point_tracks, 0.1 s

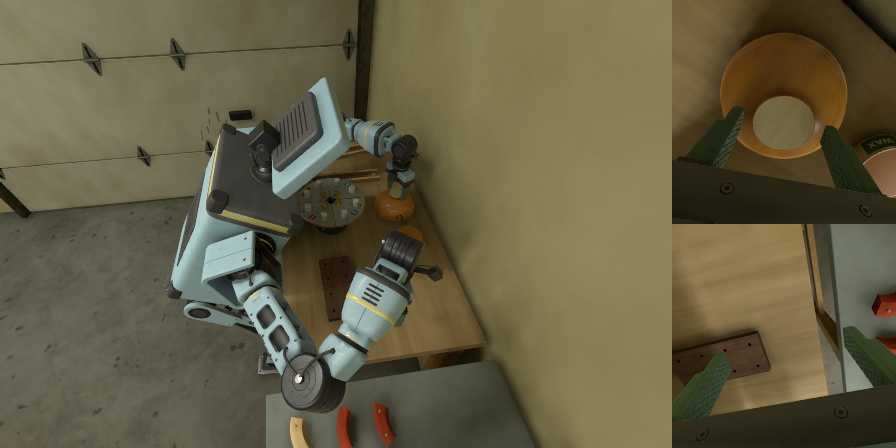R 139 193 827, 1 67 74, 14 74 -66, 110. L 241 -130 1300, 1 67 74, 51 64 -58, 75. Base. Camera 1769, 0 -67 -74
0: (396.2, 273.1, 0.738)
1: (383.8, 277.6, 0.870)
2: (397.0, 323.4, 0.784)
10: (399.8, 166.3, 1.211)
11: (403.1, 197.4, 1.272)
12: (388.3, 183.6, 1.327)
base: (0.000, 0.000, 0.000)

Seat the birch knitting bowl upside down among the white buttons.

0: (396.2, 273.1, 0.738)
1: (383.8, 277.5, 0.870)
2: (397.0, 323.4, 0.784)
10: (399.4, 168.4, 1.218)
11: (402.7, 199.3, 1.279)
12: (388.1, 185.4, 1.334)
